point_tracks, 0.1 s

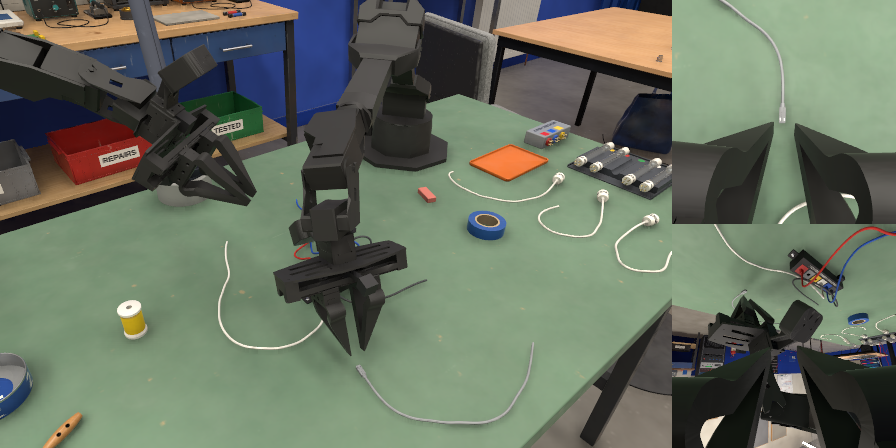R -108 -39 577, 80 57 18, 18 -52 83, 20. L 20 138 571, 13 96 26, -90 23 -37, 16. Camera 1268, 1 -83 -56
0: (155.9, 129.5, 0.556)
1: (238.0, 198.5, 0.561)
2: (249.4, 182.6, 0.594)
10: (338.8, 243.8, 0.541)
11: (338.4, 345.3, 0.565)
12: (365.9, 335.6, 0.578)

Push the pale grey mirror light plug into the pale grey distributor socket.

0: (156.0, 129.6, 0.556)
1: (237.9, 198.7, 0.560)
2: (249.5, 182.6, 0.594)
10: (339.4, 251.9, 0.543)
11: (339.7, 352.5, 0.568)
12: (366.7, 342.2, 0.582)
